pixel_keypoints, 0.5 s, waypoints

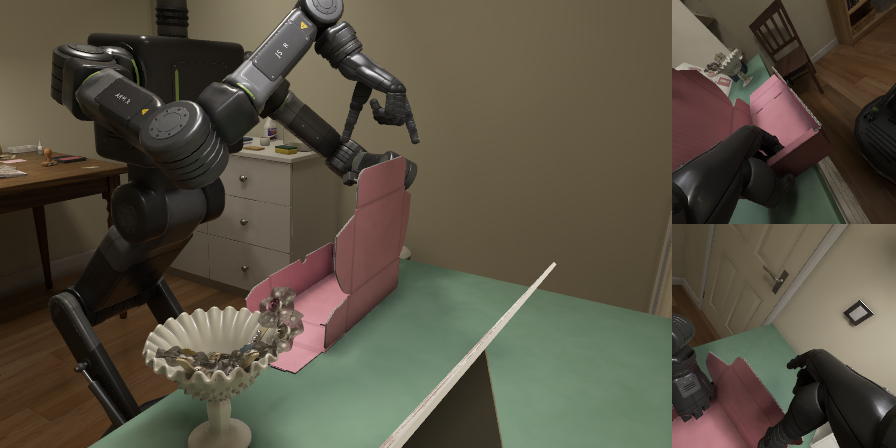R 75 -147 880, 0 96 28, 99 4 -14, 72, tips 15 -12 123, 15 106 124, 7 44 74, -10 40 66, -21 39 60. L 59 96 1089, -3 96 29, 48 -24 84, 13, tips 15 -35 122, 21 -63 124, 5 -64 123, -12 -64 120, -28 -64 109. Base. Camera 1209, 3 -96 -29

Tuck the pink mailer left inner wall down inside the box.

R545258500516368500570369500t500500500i501499500m500500500r500500500l500500500 L530487502530567498526572508t502478491i499517494m500508499r500504500l501503500 B500500500
